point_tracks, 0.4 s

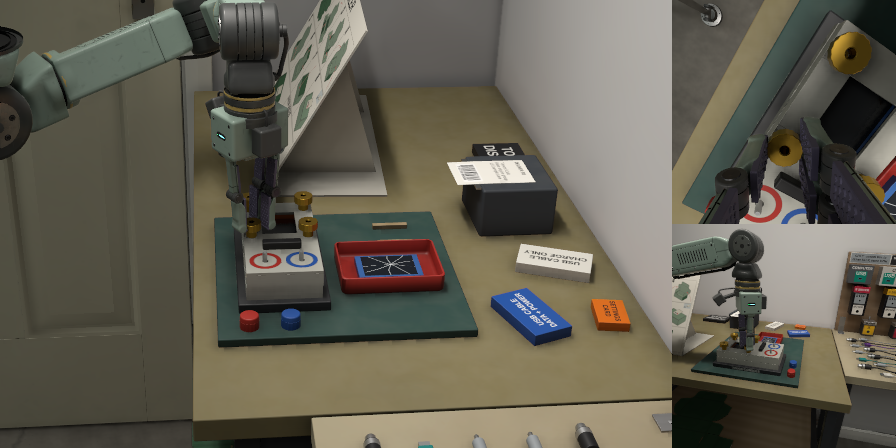R -110 -13 1448, -3 88 47, 79 -27 55, 22. Camera 767, 2 -88 -47
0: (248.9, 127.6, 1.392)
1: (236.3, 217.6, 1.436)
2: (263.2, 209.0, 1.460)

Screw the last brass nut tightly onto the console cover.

0: (249.2, 127.6, 1.392)
1: (234.9, 220.9, 1.428)
2: (264.8, 205.7, 1.468)
